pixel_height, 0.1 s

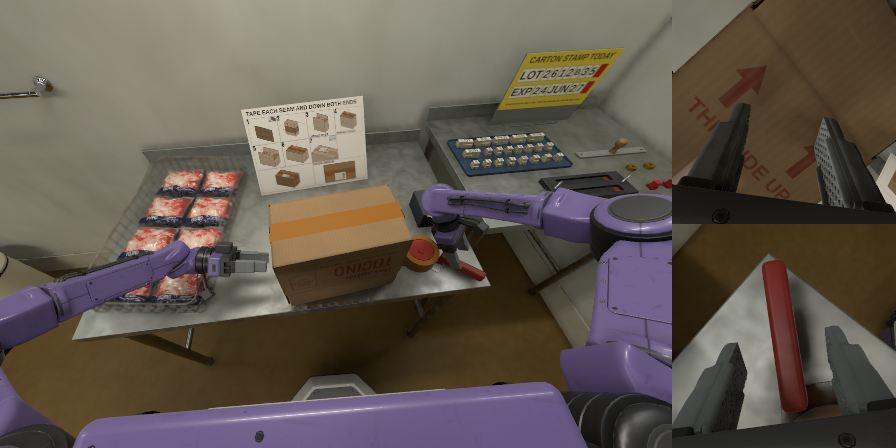R 358 656 362, 48 82 -31, -54 0 -84, 60. L -191 601 313, 98 19 6, -17 64 75, 50. Base. Head -4 54. Camera 730, 0 81 59, 100 0 0

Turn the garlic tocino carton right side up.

R459254077499500500500 L262261129 B500500500
